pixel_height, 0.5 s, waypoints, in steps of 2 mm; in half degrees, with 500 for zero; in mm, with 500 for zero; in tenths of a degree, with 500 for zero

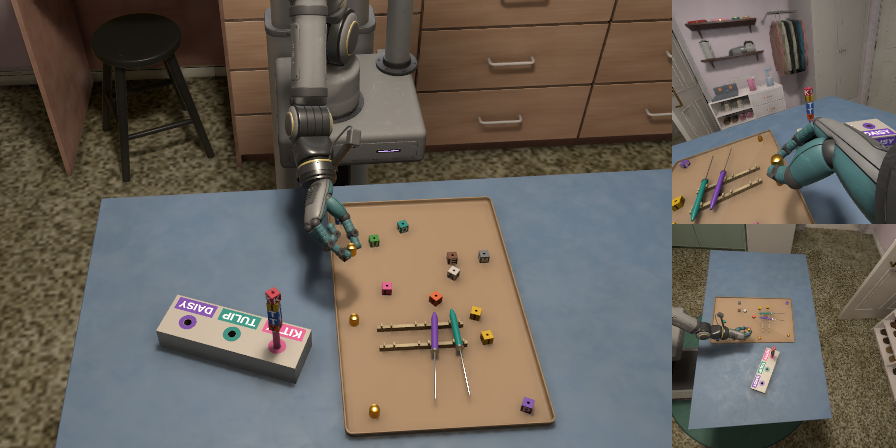R 24 892 825, 66 57 -49, -60 0 -80, 3, tips 13 28 104, 13 51 105, 6 37 56. Base. Camera 1852, 0 71 70, 100 0 0

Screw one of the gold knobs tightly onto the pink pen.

R309257504500548500497t501510497i502490497m500501496 B500500500
